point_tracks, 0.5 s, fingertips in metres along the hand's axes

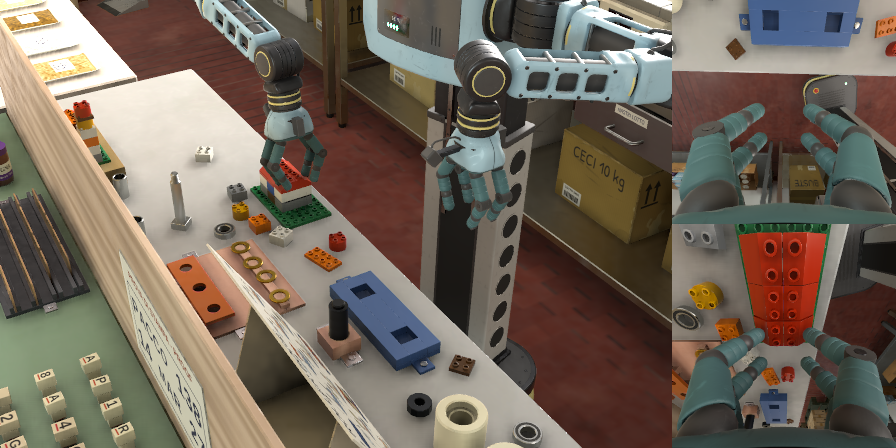R -74 -88 1573, 12 91 41, 87 -29 40, 39, tips 18 -28 131, 19 28 131, -19 27 131, -19 -28 131. L 201 -25 1265, 2 82 57, -50 -49 71, 40, tips 19 28 131, 19 -28 131, -19 -28 131, -19 28 131. Base. Camera 899, -2 -82 -57
0: (285.9, 113.6, 1.524)
1: (280.7, 179.8, 1.561)
2: (309.0, 171.2, 1.585)
3 thumb: (0.018, -0.028, 0.131)
4 index: (0.019, 0.028, 0.131)
5 middle: (-0.019, 0.027, 0.131)
6 ring: (-0.019, -0.028, 0.131)
10: (475.7, 135.7, 1.197)
11: (457.5, 197.0, 1.287)
12: (482.1, 215.8, 1.244)
13 thumb: (0.019, 0.028, 0.131)
14 index: (0.019, -0.028, 0.131)
15 middle: (-0.019, -0.028, 0.131)
16 ring: (-0.019, 0.028, 0.131)
base: (0.000, 0.000, 0.000)

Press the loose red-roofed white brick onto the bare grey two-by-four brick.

0: (286.8, 123.1, 1.535)
1: (284.1, 187.8, 1.574)
2: (307.1, 180.8, 1.594)
3 thumb: (0.019, -0.027, 0.131)
5 middle: (-0.019, 0.028, 0.131)
10: (475.9, 135.4, 1.197)
11: (457.7, 196.8, 1.287)
12: (482.3, 215.5, 1.244)
16 ring: (-0.019, 0.027, 0.130)
